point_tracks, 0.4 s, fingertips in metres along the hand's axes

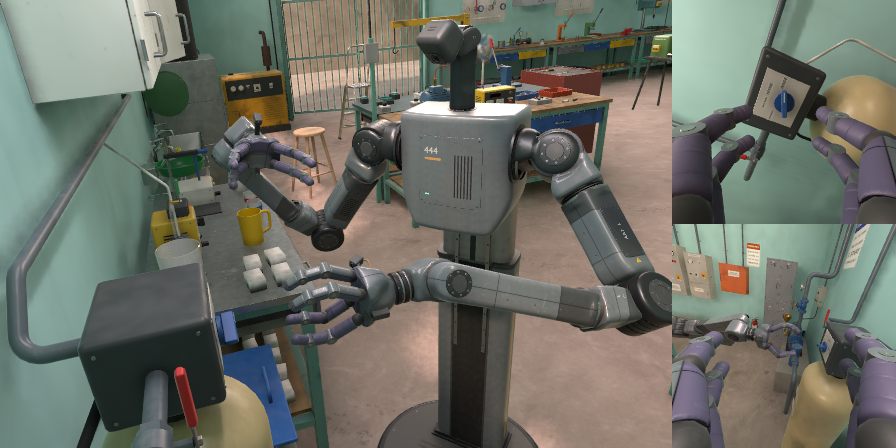R -141 -113 1086, 38 46 -80, -92 7 -39, 151, tips 22 -87 176, 22 87 176, -22 87 176, -22 -87 176. L -68 154 858, -95 19 -24, -3 72 69, 80, tips 22 50 176, 22 -49 176, -22 -49 176, -22 50 176. Camera 1749, -8 -91 -40
0: (257.7, 153.2, 1.182)
1: (307.8, 170.9, 1.120)
2: (232.8, 173.4, 1.052)
3 thumb: (0.022, -0.087, 0.176)
4 index: (0.022, 0.087, 0.176)
5 middle: (-0.022, 0.087, 0.176)
6 ring: (-0.022, -0.087, 0.176)
10: (360.3, 295.7, 0.886)
11: (296.6, 327.6, 0.892)
12: (295.1, 293.5, 0.823)
13 thumb: (0.022, 0.050, 0.176)
14 index: (0.022, -0.049, 0.176)
15 middle: (-0.022, -0.049, 0.176)
16 ring: (-0.022, 0.050, 0.176)

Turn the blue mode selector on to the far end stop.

0: (257.6, 153.2, 1.182)
1: (307.7, 170.9, 1.120)
2: (232.8, 173.4, 1.052)
10: (359.5, 296.0, 0.886)
11: (295.7, 328.0, 0.892)
12: (294.3, 293.8, 0.822)
15 middle: (-0.022, -0.050, 0.176)
